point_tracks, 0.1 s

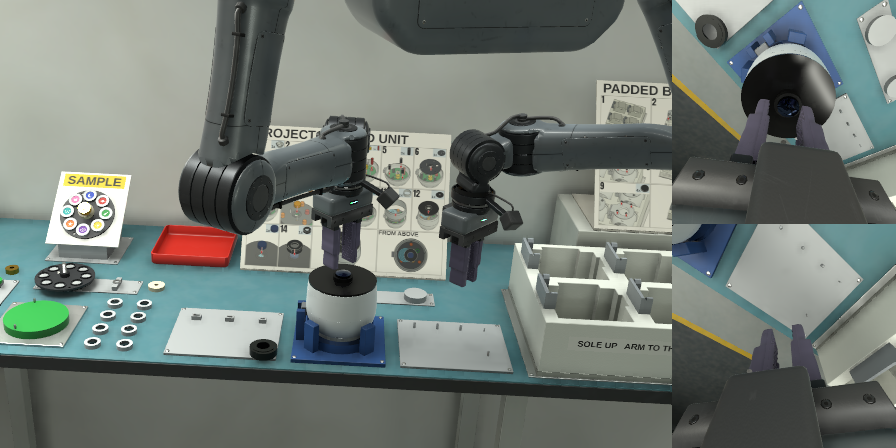R 211 85 1388, -4 92 40, 70 -26 67, 19. L 7 56 1413, -4 92 40, 73 -25 64, 32. Base. Camera 780, 4 -92 -40
0: (470.3, 207.1, 1.341)
1: (455.4, 277.5, 1.375)
2: (469.4, 270.6, 1.401)
10: (342.4, 189.7, 1.365)
11: (350.2, 251.8, 1.430)
12: (327.8, 260.1, 1.396)
base: (0.000, 0.000, 0.000)

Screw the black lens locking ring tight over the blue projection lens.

0: (470.4, 207.2, 1.340)
1: (455.5, 277.7, 1.375)
2: (469.4, 270.8, 1.401)
10: (317.0, 191.6, 1.345)
11: (330.7, 251.7, 1.421)
12: (297.7, 266.2, 1.365)
